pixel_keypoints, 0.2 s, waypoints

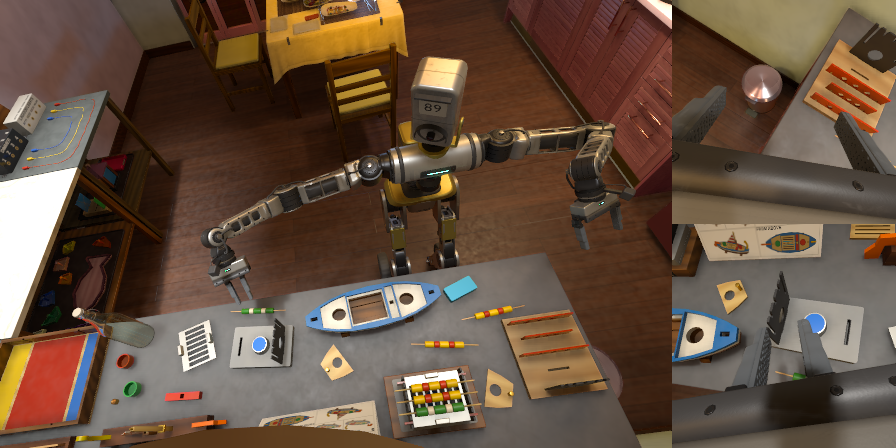R -285 229 1044, 37 90 21, -91 40 -8, 29. L 755 32 960, 42 87 27, -88 46 -12, 110. Base. Camera 1226, -15 -51 -85

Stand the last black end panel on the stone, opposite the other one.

R391558500 L753460500 B500500526
